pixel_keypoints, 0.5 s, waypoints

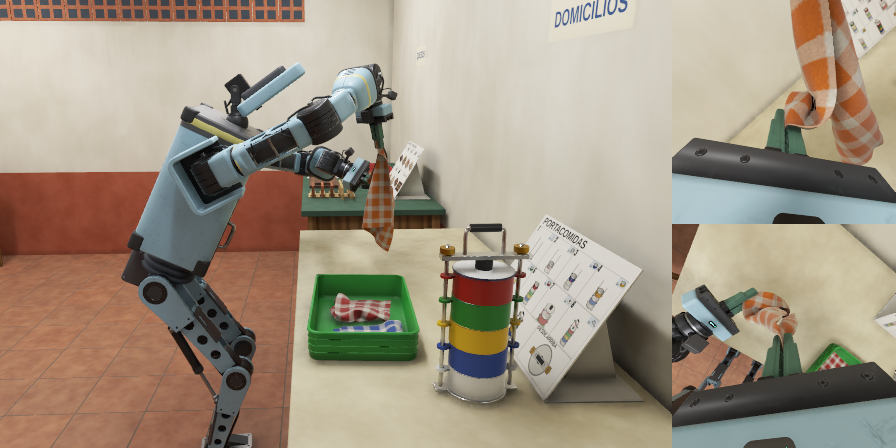R 135 -250 1661, 20 92 35, 74 9 -66, 2. L 155 -130 1796, 87 40 -29, -49 75 -44, 2. Base. Camera 580, 0 -97 -25

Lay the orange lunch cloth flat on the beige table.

R555345492558404484568402486 L535383496556426517559423512 B500500500
